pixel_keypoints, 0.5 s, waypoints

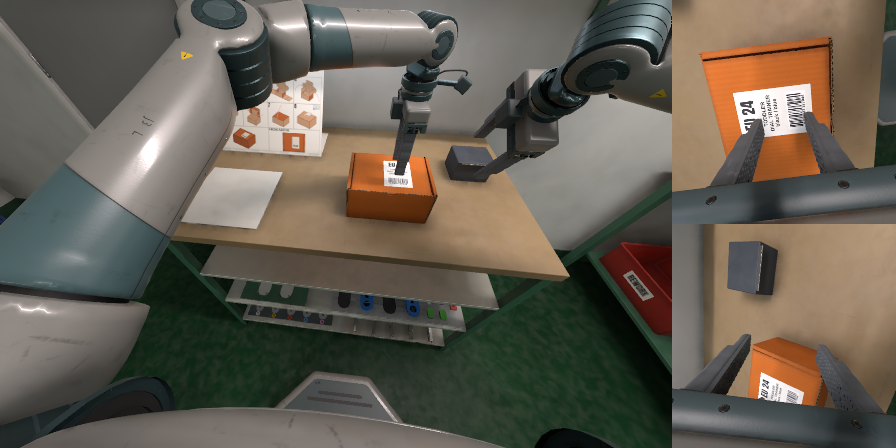R 330 -159 508, 7 15 99, -10 99 -14, 88. L 168 -163 597, 1 63 77, -9 77 -63, 55. Base. Head 6 49. Camera 496, 0 -66 -75

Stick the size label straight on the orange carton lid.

R714333463664357481669430452 L532299384530402365525363431 B500500500
